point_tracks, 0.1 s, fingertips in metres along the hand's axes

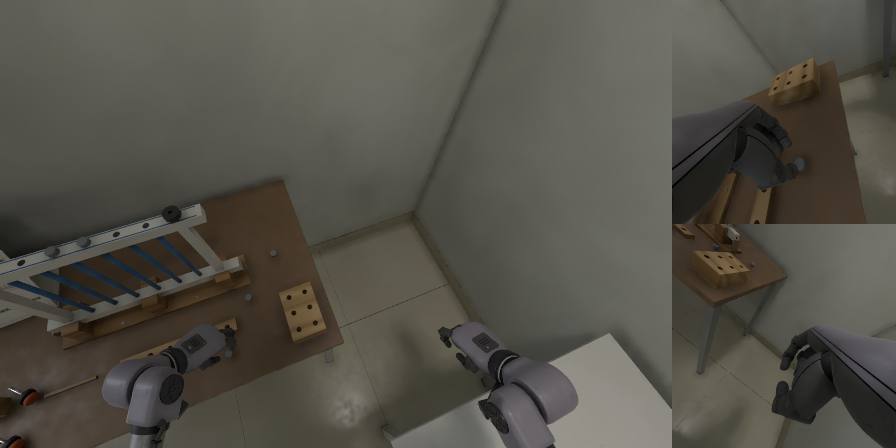R 276 295 693, 0 50 87, -45 -77 45, 7, tips 16 31 108, 22 62 110, 5 44 74, -11 40 66, -27 38 59. L -278 316 729, 0 50 87, -62 68 -39, 24, tips 15 -27 124, 22 -66 126, 5 -67 125, -11 -40 66, -27 -38 59. Base. Head -6 60. Camera 854, 0 -50 -87
0: (473.4, 341.0, 0.589)
1: (456.3, 354.4, 0.687)
2: (449.1, 343.3, 0.699)
3 thumb: (0.016, 0.031, 0.108)
4 index: (0.022, 0.062, 0.110)
5 middle: (0.005, 0.044, 0.074)
6 ring: (-0.011, 0.040, 0.066)
7 little: (-0.027, 0.038, 0.059)
10: (203.0, 344.5, 0.625)
11: (215.1, 359.1, 0.720)
12: (228.9, 343.9, 0.737)
13 thumb: (0.015, -0.027, 0.124)
14 index: (0.022, -0.066, 0.126)
15 middle: (0.005, -0.067, 0.125)
16 ring: (-0.011, -0.040, 0.066)
17 little: (-0.027, -0.038, 0.059)
base: (0.000, 0.000, 0.000)
head: (-0.111, 1.046)

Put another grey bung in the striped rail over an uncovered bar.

0: (473.4, 340.9, 0.589)
1: (456.3, 354.3, 0.687)
2: (449.1, 343.3, 0.699)
4 index: (0.022, 0.061, 0.110)
10: (204.0, 344.6, 0.629)
11: (215.9, 359.0, 0.724)
12: (229.5, 344.1, 0.741)
13 thumb: (0.015, -0.027, 0.125)
